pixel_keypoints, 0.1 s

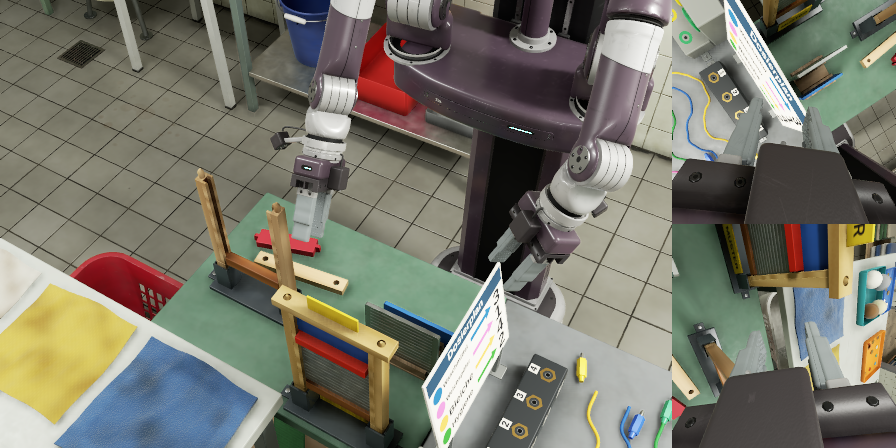R -44 11 1259, -18 96 21, -41 12 -91, 43. L 255 67 1152, -39 65 65, -28 -76 59, 43. Base. Camera 1305, -5 -65 -76

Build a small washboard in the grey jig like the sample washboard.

R499431498496526510479543513 L715487500661541500678591500 B500500500
